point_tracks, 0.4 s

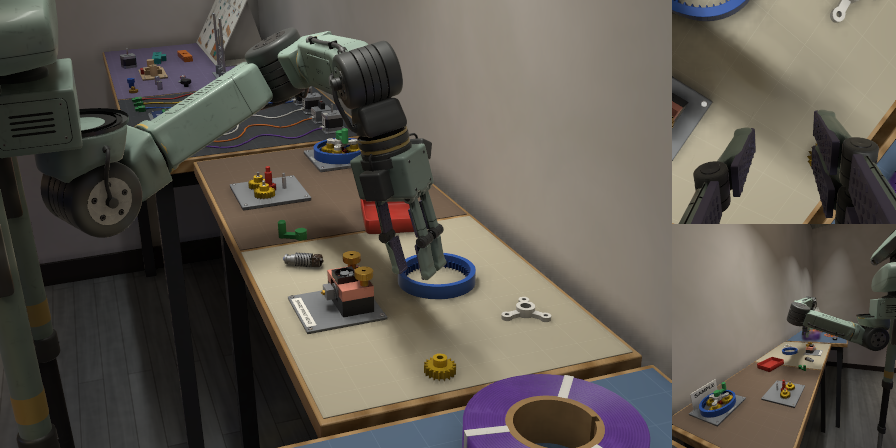R 101 45 1111, 26 92 31, 77 0 -63, 40. Base. Camera 592, -4 -92 -39
0: (391.0, 171.4, 1.074)
1: (394.3, 257.7, 1.130)
2: (432.8, 258.7, 1.092)
base: (0.000, 0.000, 0.000)

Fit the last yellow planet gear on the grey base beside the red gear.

0: (434.0, 208.9, 0.994)
1: (413.8, 295.2, 1.057)
2: (456.3, 307.5, 1.023)
